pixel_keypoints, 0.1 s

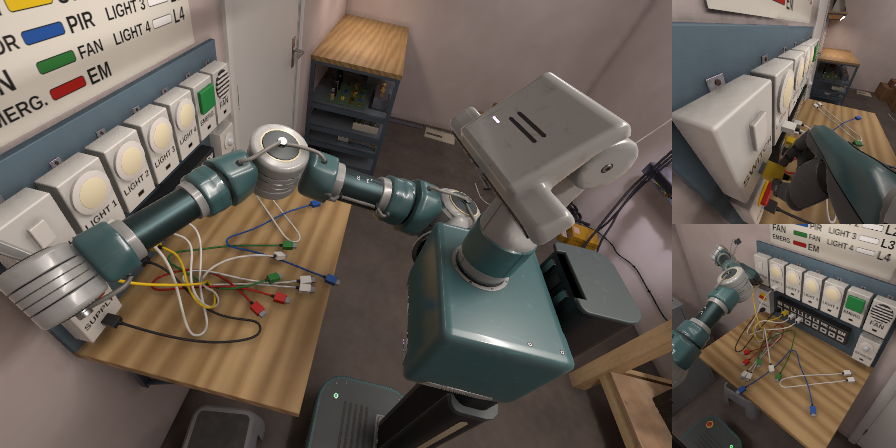R -423 74 529, -64 46 61, 17 -70 70, 8, tips 15 31 124, 15 62 125, 6 45 63, -10 43 56, -22 42 51. Base. Camera 738, 15 -69 -71

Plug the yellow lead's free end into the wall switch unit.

R267522507243571504252557494t506536484i508464481m500500500r500501500l501500500 B500500500
